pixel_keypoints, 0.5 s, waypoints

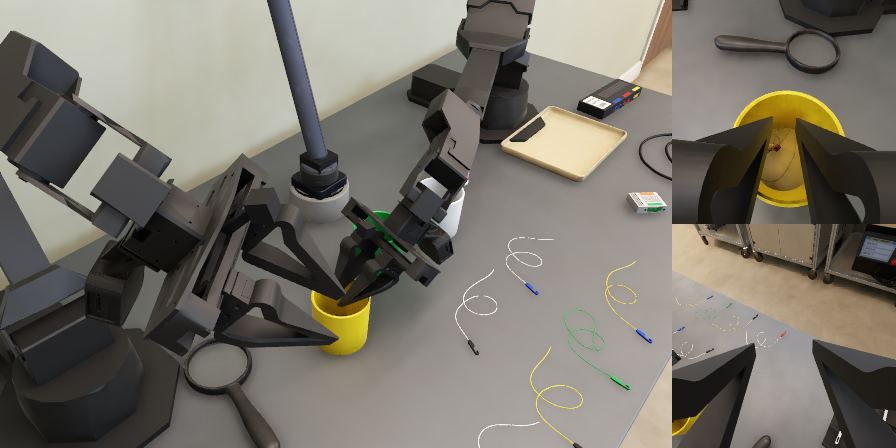R -10 62 423, 76 55 35, -13 65 -75, 40. L 8 89 756, -61 78 12, -55 -53 64, 16. Camera 1422, 1 -78 -63

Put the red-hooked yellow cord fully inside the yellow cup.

R340489500 L573465485504563492524594487
